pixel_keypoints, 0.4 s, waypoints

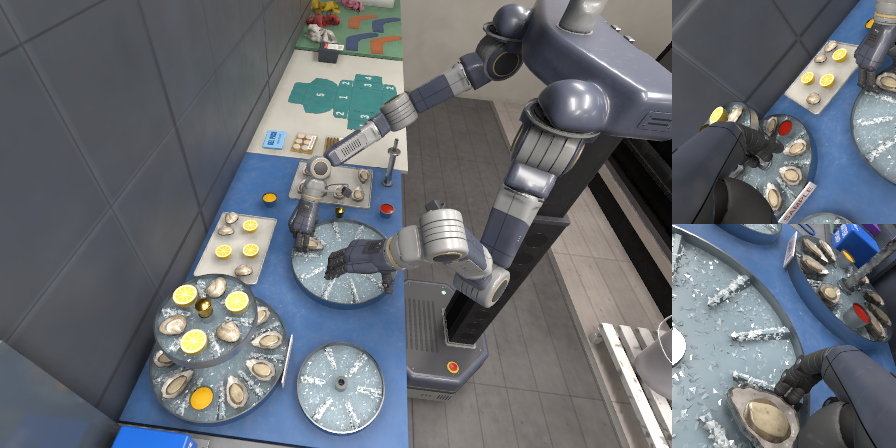R -89 54 1131, -7 68 73, -34 67 -66, 51, tips 15 13 125, 24 80 126, 6 80 125, -9 40 63, -22 40 56. L 53 109 734, -7 68 73, 90 36 -25, 96, tips 15 12 123, 21 -106 124, 4 -106 125, -13 -107 122, -28 -104 102. Base. Camera 910, 6 -68 -73

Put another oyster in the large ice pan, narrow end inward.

R471483499476511502465537496t500500500i500500500m500500500r500500503l500500503 L532521500551595500499562500 B500500500
